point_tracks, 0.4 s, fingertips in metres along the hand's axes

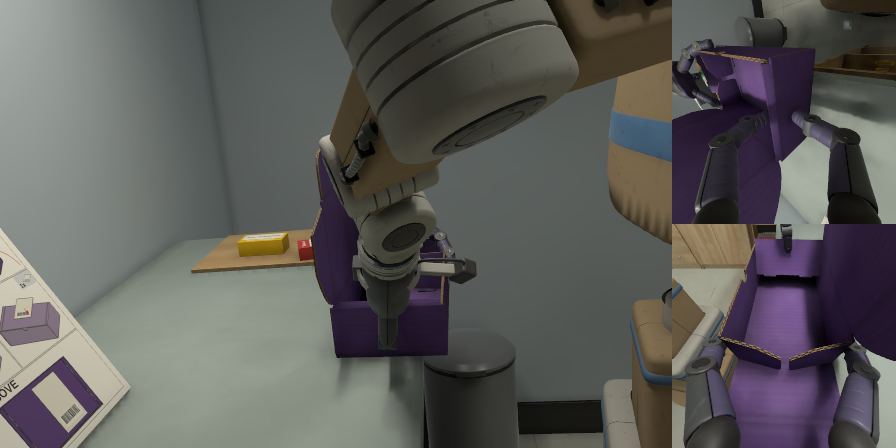R 100 65 953, -6 73 -68, -98 10 19, 126, tips 0 -71 146, 0 75 145. L 62 108 754, 7 52 85, -6 85 -52, 23, tips 0 18 145, 0 -22 146. Base. Camera 344, -11 -96 -24
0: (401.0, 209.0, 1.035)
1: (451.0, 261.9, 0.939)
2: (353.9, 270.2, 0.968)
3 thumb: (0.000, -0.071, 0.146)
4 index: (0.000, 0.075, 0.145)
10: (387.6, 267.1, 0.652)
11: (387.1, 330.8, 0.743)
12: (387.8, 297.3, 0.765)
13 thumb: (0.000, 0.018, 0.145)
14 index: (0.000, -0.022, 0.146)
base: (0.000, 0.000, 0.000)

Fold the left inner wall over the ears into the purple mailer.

0: (400.6, 209.1, 1.035)
1: (447.3, 261.8, 0.940)
2: (357.9, 270.4, 0.965)
3 thumb: (0.000, -0.054, 0.150)
4 index: (0.000, 0.049, 0.152)
10: (388.2, 272.8, 0.652)
11: (387.8, 330.2, 0.746)
12: (388.2, 309.8, 0.760)
13 thumb: (0.000, 0.014, 0.143)
14 index: (0.000, -0.007, 0.141)
